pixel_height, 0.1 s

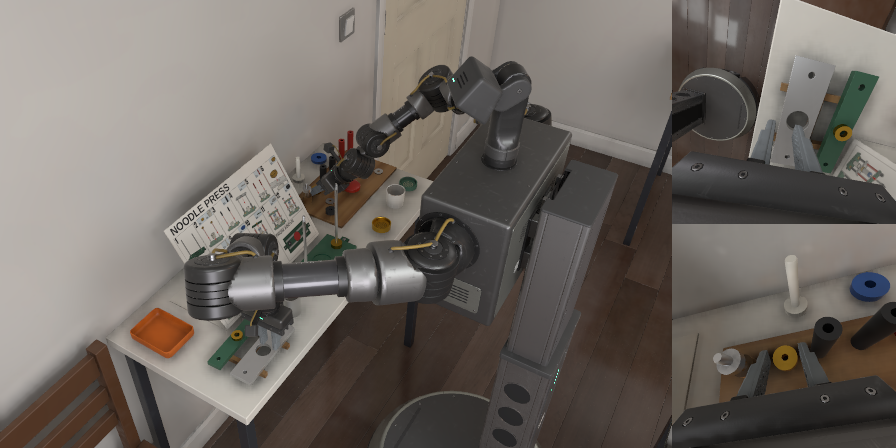R -67 1296 1655, -60 71 37, 53 0 85, 40. L -160 1251 1021, 0 100 0, -87 0 50, 24. Base. Camera 1322, 0 66 75, 100 1 0

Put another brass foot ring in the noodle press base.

R316187025500500500478 L269340071 B500500500
